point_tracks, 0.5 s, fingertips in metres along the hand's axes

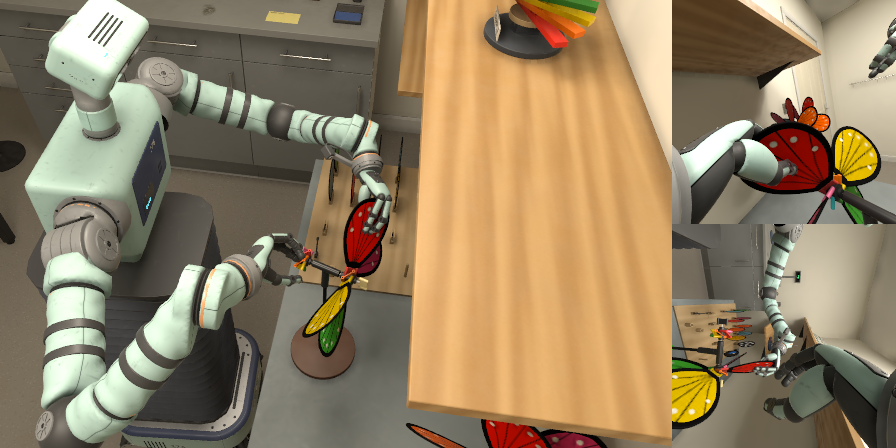R -64 69 883, 69 32 65, -3 -89 46, 26, tips 13 20 104, 20 59 106, 5 58 105. L 61 7 1080, -25 97 7, -68 -23 70, 0, tips 13 -35 103, 20 -43 106, 5 -45 105. Base. Camera 1994, 3 -66 -75
0: (234.8, 244.2, 0.805)
1: (295.2, 279.3, 0.873)
2: (295.4, 253.1, 0.894)
3 thumb: (0.013, 0.020, 0.104)
4 index: (0.020, 0.059, 0.106)
5 middle: (0.005, 0.058, 0.105)
10: (381.8, 167.2, 1.072)
11: (362.3, 225.4, 1.087)
12: (369.6, 227.8, 1.073)
13 thumb: (0.013, -0.035, 0.103)
14 index: (0.020, -0.043, 0.106)
15 middle: (0.005, -0.045, 0.105)
base: (0.000, 0.000, 0.000)

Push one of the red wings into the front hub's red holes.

0: (234.9, 244.6, 0.805)
1: (295.3, 279.7, 0.872)
2: (295.4, 253.5, 0.893)
4 index: (0.020, 0.058, 0.105)
10: (385.6, 174.5, 1.139)
11: (364.7, 227.7, 1.118)
12: (372.4, 228.6, 1.105)
13 thumb: (0.023, -0.082, 0.060)
14 index: (0.010, -0.013, 0.086)
15 middle: (0.002, -0.019, 0.084)
